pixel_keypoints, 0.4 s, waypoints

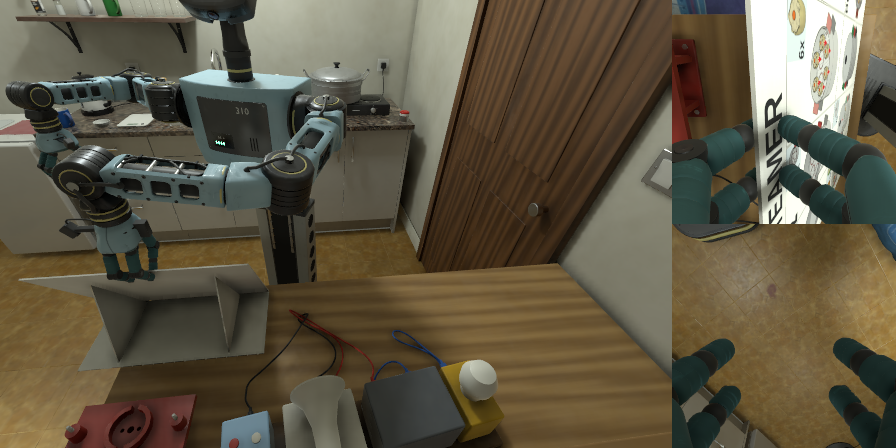R -776 -149 891, -2 79 61, -49 52 -70, 64, tips 19 -40 131, 19 40 131, -19 40 131, -19 -39 131. L -388 95 601, -2 79 61, -10 -61 79, 0, tips 19 3 129, 19 -13 130, -19 -13 130, -19 4 127. Base. Camera 697, 2 -79 -61

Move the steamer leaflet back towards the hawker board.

R218366501257415504222434497t500500500i500500500m500501500r500500500 L284490513311555515306568507t500487491i500512496m500512495r500487494 B500500500
